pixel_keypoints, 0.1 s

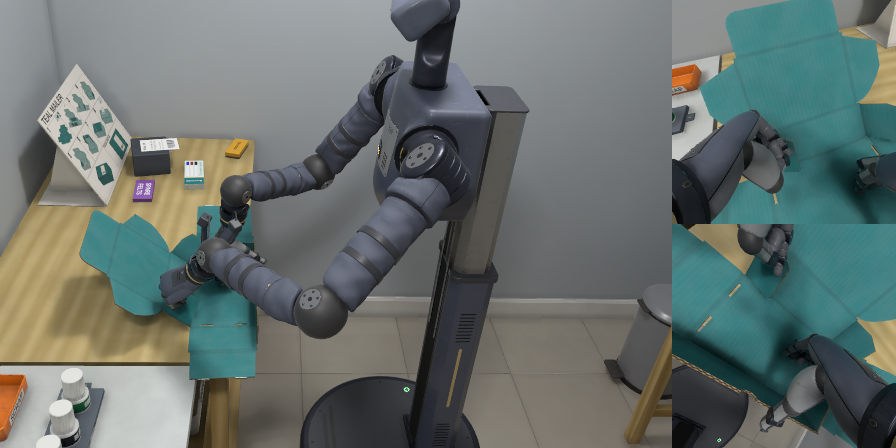R -235 117 1700, 44 72 54, -89 43 15, 96, tips 14 -16 122, 21 96 126, 4 98 125, -13 95 122, -28 96 107. L -345 158 1582, 3 47 88, 99 -16 5, 0, tips 21 -44 81, 17 -47 124, 6 -43 74, -10 -40 66, -23 -39 60. Base. Camera 1880, 7 -84 -54

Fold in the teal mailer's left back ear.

R379522503424560503387586503t501508503i500503499m500500500r500500500l500500500 L339567495356598496346600496t500500500i500500500m500500500r500500500l500500500 B500500500
